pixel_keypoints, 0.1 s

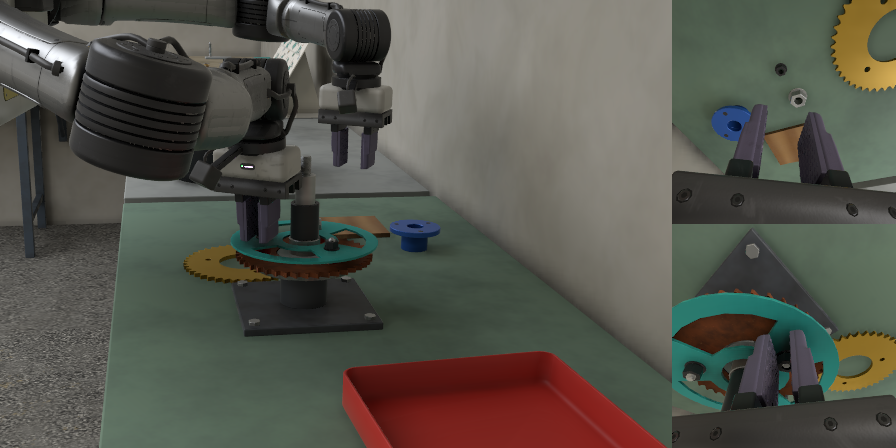R -94 6 1118, 0 94 33, -94 -11 32, 14. L 26 -96 1311, -3 96 27, -95 -11 30, 30. Base. Camera 418, 3 -96 -27

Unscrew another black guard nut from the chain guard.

R420364500442509498405502502 L520275500 B500500500
